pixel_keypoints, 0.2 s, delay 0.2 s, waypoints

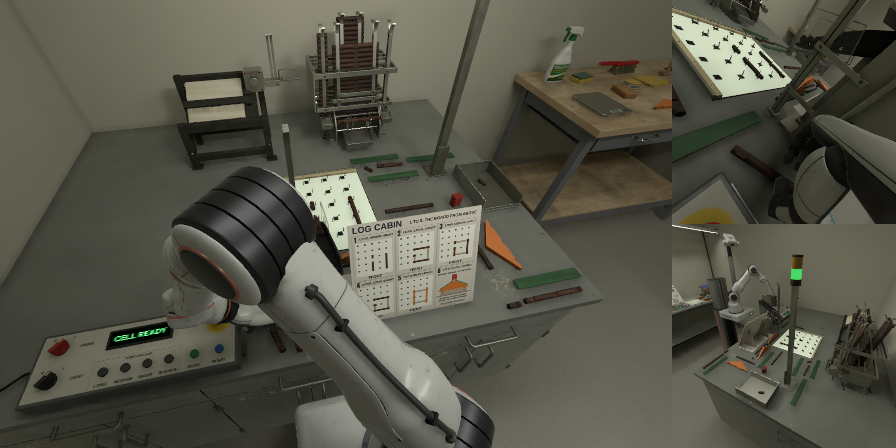R -185 265 863, 0 68 73, 84 -39 37, 13, tips 24 42 155, 25 91 156, 9 62 105, -14 57 94, -30 55 85. Base. Head -12 47. Camera 1641, 0 -68 -73

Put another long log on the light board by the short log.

R425614522429649522437643518t500500500i500500500m500500500r500500499l501500499 B500500500 E501500
